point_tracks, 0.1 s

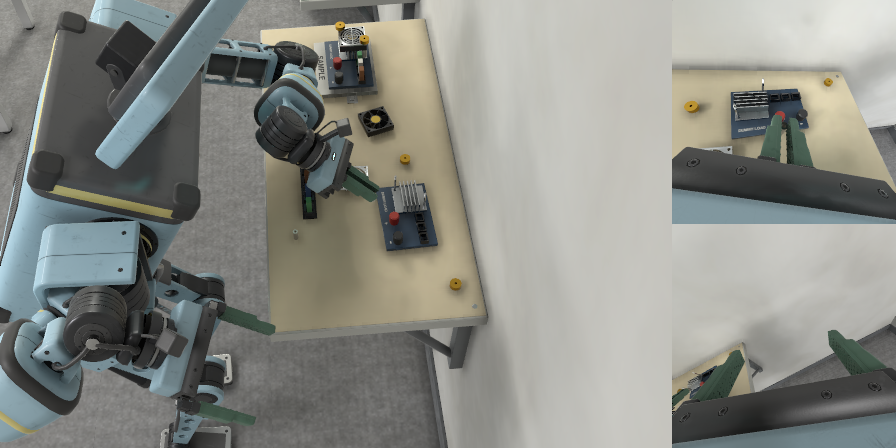R -104 190 1006, 87 35 35, -17 88 -45, 110. L 65 -61 1472, 78 49 39, -23 80 -55, 9. Base. Camera 1272, -3 -57 -82
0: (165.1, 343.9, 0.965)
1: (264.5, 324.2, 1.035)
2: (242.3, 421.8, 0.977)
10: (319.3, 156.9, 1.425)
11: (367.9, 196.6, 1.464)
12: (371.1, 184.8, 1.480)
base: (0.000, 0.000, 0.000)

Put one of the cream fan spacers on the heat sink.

0: (165.0, 344.0, 0.965)
1: (264.4, 324.2, 1.035)
2: (242.2, 421.9, 0.977)
10: (325.8, 156.2, 1.423)
11: (376.5, 188.6, 1.472)
12: (377.1, 180.2, 1.483)
